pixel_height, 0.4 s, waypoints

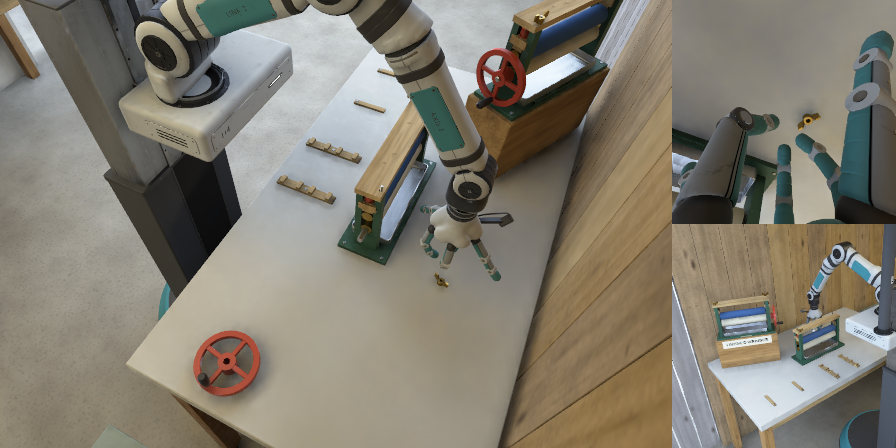R 245 863 560, -1 100 0, -80 0 -60, 30, tips 0 -23 146, 110 -36 132, 14 18 146, -13 19 146, -113 -36 129. Base. Camera 928, 0 80 59, 100 0 0

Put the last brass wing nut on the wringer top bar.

R442275029500500500499t500500500i504499496m500499500r500500499l500500500 B500500500
